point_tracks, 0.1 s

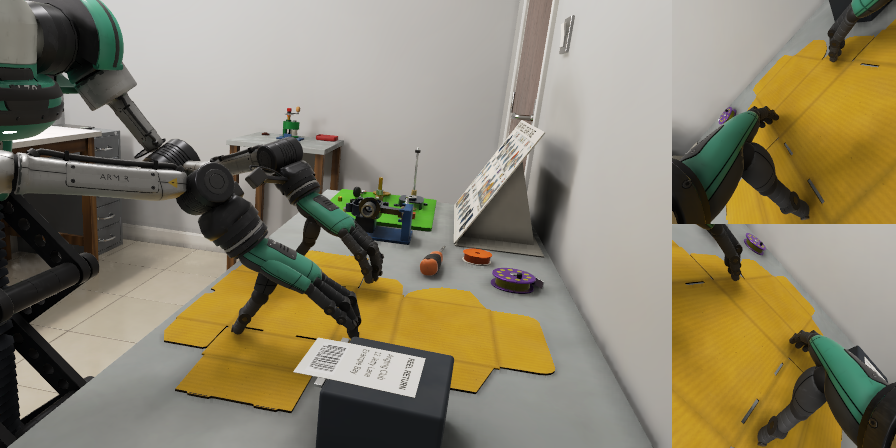R -54 142 737, 0 97 26, 100 -1 4, 96, tips 15 -28 114, 21 122 114, 4 122 115, -13 123 112, -28 118 92. L -10 85 937, 0 97 22, -89 -10 43, 96, tips 15 26 115, 21 -120 115, 4 -122 115, -12 -123 112, -29 -119 90. Base. Camera 344, 8 -96 -26
0: (292.3, 243.3, 0.705)
1: (250.1, 330.7, 0.734)
2: (337.9, 329.0, 0.739)
3: (0.015, -0.028, 0.114)
4: (0.021, 0.122, 0.114)
5: (0.004, 0.122, 0.115)
6: (-0.013, 0.123, 0.112)
7: (-0.028, 0.118, 0.092)
10: (329.3, 203.5, 0.911)
11: (299.3, 268.6, 0.962)
12: (360.6, 278.5, 0.912)
13: (0.015, 0.026, 0.115)
14: (0.021, -0.120, 0.115)
15: (0.004, -0.122, 0.115)
16: (-0.012, -0.123, 0.112)
17: (-0.029, -0.119, 0.090)
base: (0.000, 0.000, 0.000)

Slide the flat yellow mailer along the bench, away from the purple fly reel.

0: (292.2, 243.2, 0.706)
1: (250.1, 330.5, 0.735)
2: (337.7, 328.8, 0.740)
5: (0.004, 0.121, 0.115)
6: (-0.013, 0.122, 0.112)
7: (-0.029, 0.118, 0.091)
10: (328.7, 203.9, 0.912)
11: (298.8, 268.9, 0.964)
12: (360.0, 278.8, 0.913)
13: (0.015, 0.028, 0.113)
14: (0.021, -0.121, 0.114)
15: (0.004, -0.123, 0.115)
16: (-0.013, -0.123, 0.111)
17: (-0.029, -0.119, 0.091)
